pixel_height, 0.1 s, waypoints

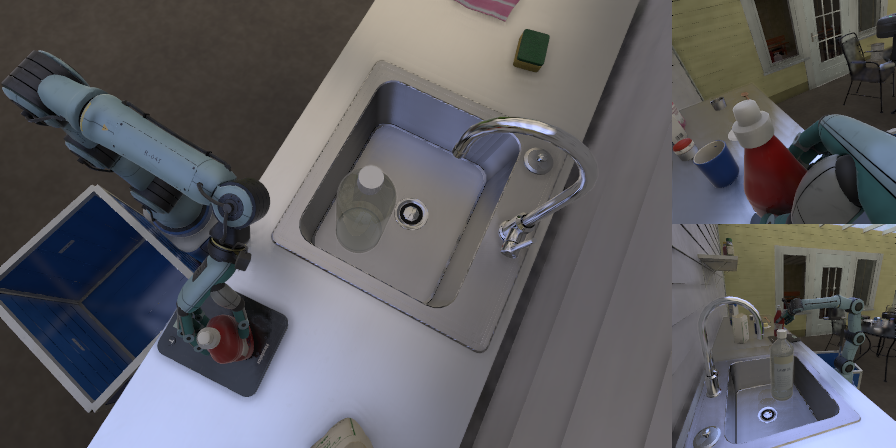R -200 768 8, 27 67 -70, -94 0 -35, 49, tips 18 22 148, 24 89 149, 4 89 149, -15 86 145, -33 86 130. Camera 944, 1 96 28, 100 -1 0

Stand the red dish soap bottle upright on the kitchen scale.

R212335168501500501486t502527494i501484497m501492498r500497499l500500500
